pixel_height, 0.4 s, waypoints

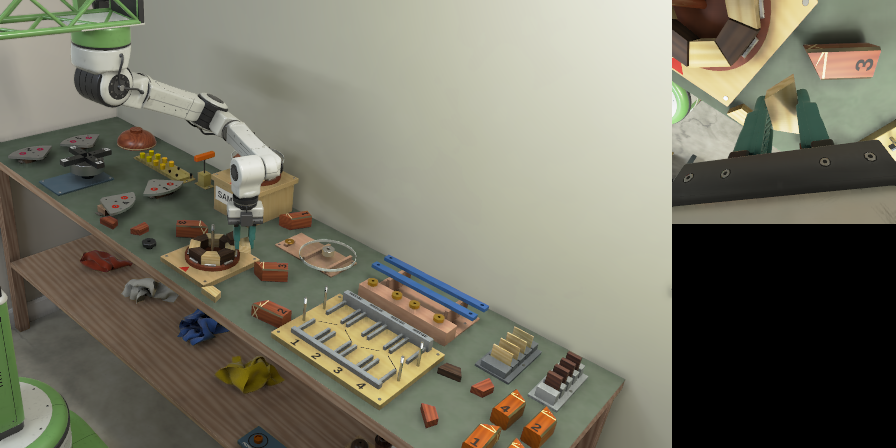R -162 1000 1689, 1 100 0, 98 -1 22, 29. Base. Camera 1126, 5 48 88, 100 -10 0

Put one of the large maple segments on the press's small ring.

R235223149500436501491
